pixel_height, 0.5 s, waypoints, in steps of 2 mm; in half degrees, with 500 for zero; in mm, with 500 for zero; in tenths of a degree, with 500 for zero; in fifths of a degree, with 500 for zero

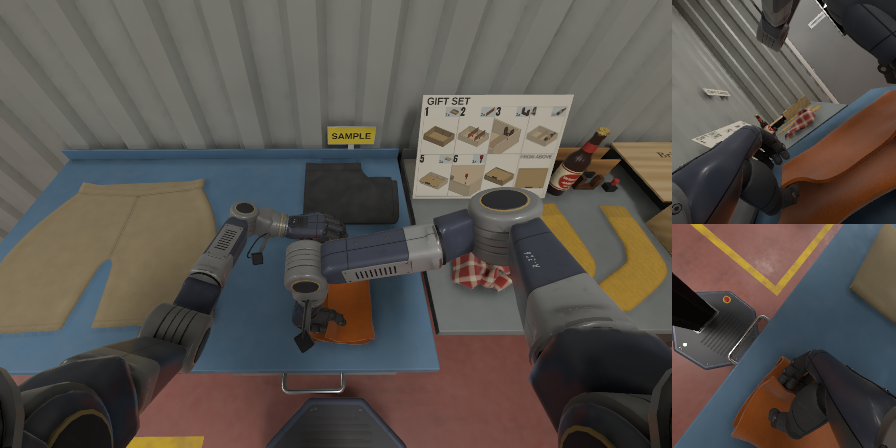R -10 639 209, 62 79 0, -79 62 1, 37, tips 15 21 124, 21 72 125, 4 73 125, -12 73 122, -27 75 109. L -4 639 412, 62 79 0, -79 62 1, 37, tips 15 -21 124, 21 -73 125, 4 -73 125, -12 -73 122, -27 -75 110. Base. Head 0 53. Camera 1508, 0 80 60, 100 0 0

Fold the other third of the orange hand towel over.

R329322436500500500499t500500500i500500500m500500500r500500500l500501500 L332244436500500500499t500500500i500500500m500500500r500501500l500500500 E500500
